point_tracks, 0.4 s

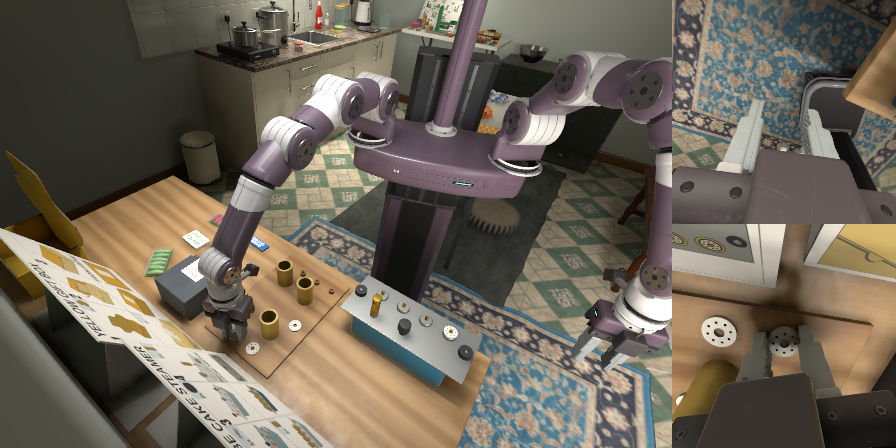R -238 254 805, -6 77 64, -96 -21 16, 28. L 486 249 646, -6 77 64, -93 -28 25, 38. Base. Camera 746, 6 -77 -64
0: (226.7, 298.9, 0.729)
1: (243.4, 333.5, 0.801)
2: (224.5, 328.1, 0.809)
10: (631.6, 317.2, 0.569)
11: (575.6, 349.1, 0.653)
12: (609.8, 360.7, 0.639)
base: (0.000, 0.000, 0.000)

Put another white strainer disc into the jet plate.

0: (225.9, 275.8, 0.681)
1: (241.7, 314.3, 0.755)
2: (225.5, 309.9, 0.761)
10: (631.5, 317.2, 0.569)
11: (575.6, 349.1, 0.653)
12: (609.7, 360.7, 0.638)
